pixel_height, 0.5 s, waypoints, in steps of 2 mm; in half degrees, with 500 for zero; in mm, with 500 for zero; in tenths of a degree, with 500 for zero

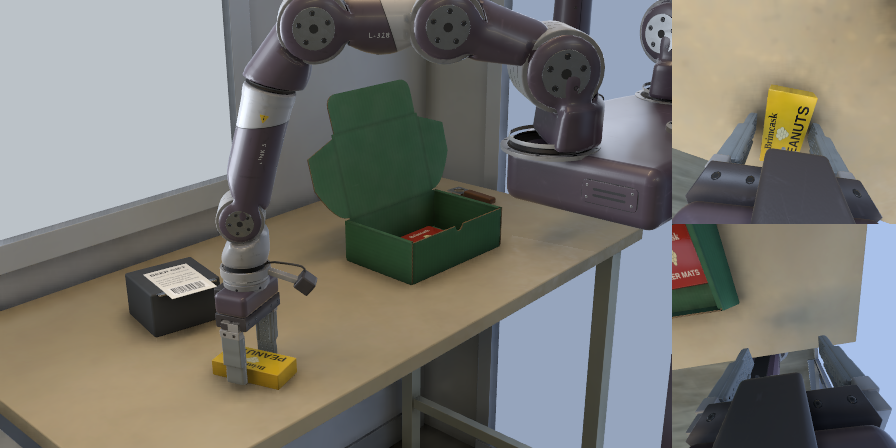R 410 498 1611, -2 100 2, 70 0 71, 94. L -137 625 1125, 1 100 0, 44 0 90, 74. Base. Camera 1426, -1 35 94, 100 3 0

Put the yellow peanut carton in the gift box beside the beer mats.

R558167464 L252362399500500500497 B500500500
